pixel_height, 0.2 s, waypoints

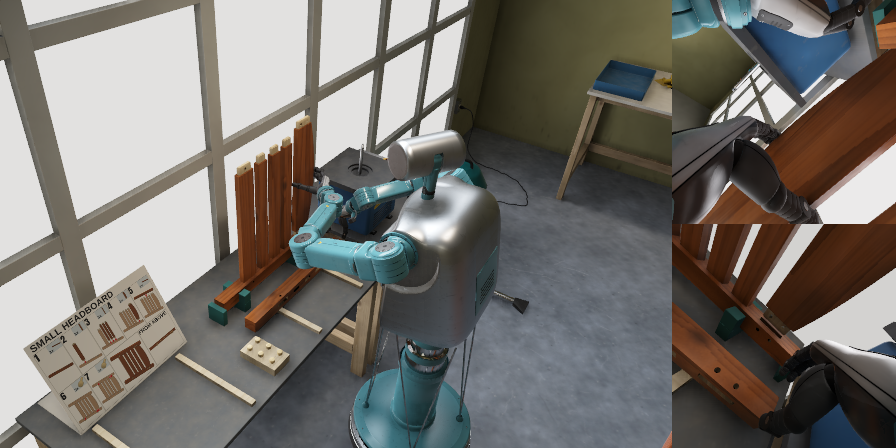R 79 1371 1823, 0 100 0, -85 1 53, 60, tips 15 9 125, 21 84 126, 4 84 125. L -53 1132 1832, -84 0 54, -54 0 -84, 96, tips 15 11 123, 22 -109 123, 5 -108 125. Base. Camera 1474, 3 59 81, 100 -6 0

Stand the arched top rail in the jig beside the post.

R335231104t500500500i500500500m500500500 L303178338500500500493t497466502i498531506m500517501 B500500500
